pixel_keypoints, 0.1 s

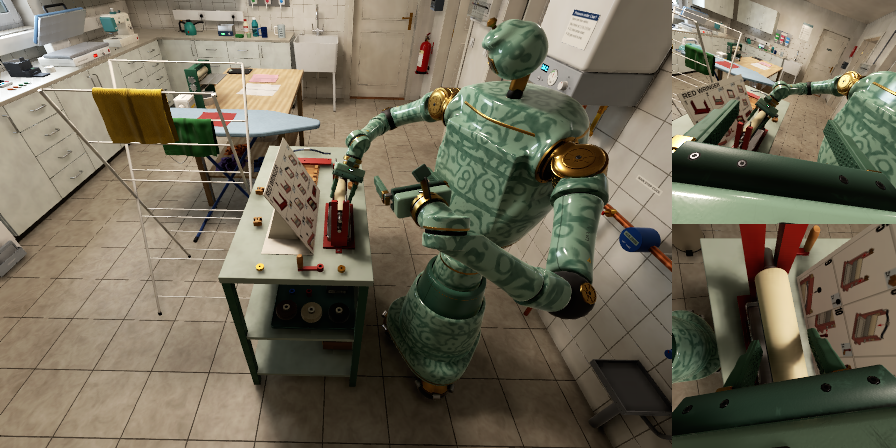R 19 -100 1195, -29 94 15, -94 -26 -21, 60. L 154 -106 725, -19 -57 80, 98 -18 10, 110. Base. Camera 834, 2 -77 -64

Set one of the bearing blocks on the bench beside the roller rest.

R516396484516448484495438484 L587471500 B500500500
